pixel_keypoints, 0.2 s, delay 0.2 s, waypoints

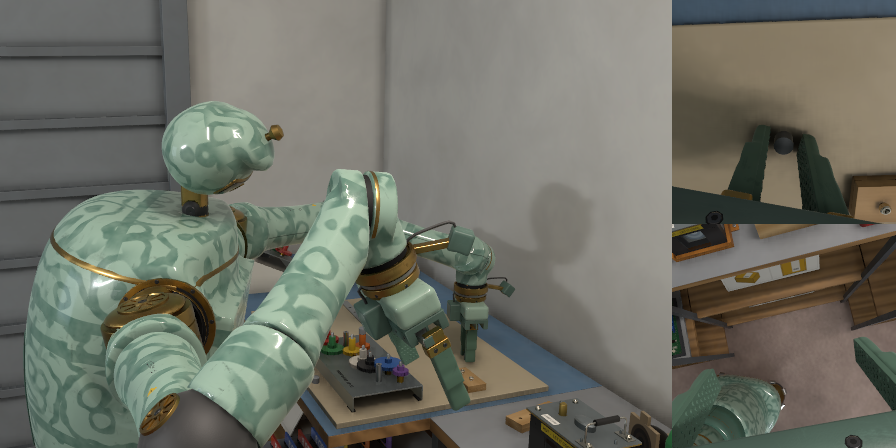R 104 163 857, 38 85 35, 34 23 -91, 110. L 275 269 1632, 0 97 24, 9 24 -97, 24. Base. Camera 680, 0 -97 -24

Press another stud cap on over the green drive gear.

R554585500 L631608501631693507628687493 B500500500
